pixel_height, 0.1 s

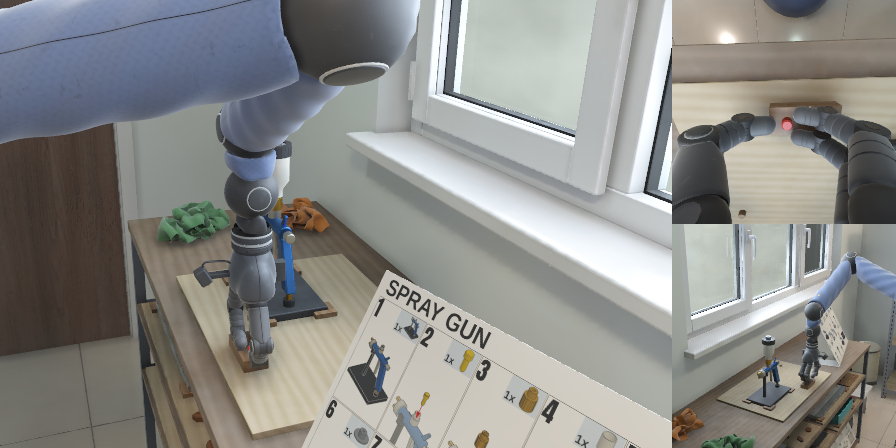R -111 569 941, 0 100 0, -30 0 95, 18, tips 0 -21 158, 15 19 160, -15 19 160. Camera 603, 1 35 94, 100 -3 0

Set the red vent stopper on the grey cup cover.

R252353032500500500491t500505500i500496501m500496501
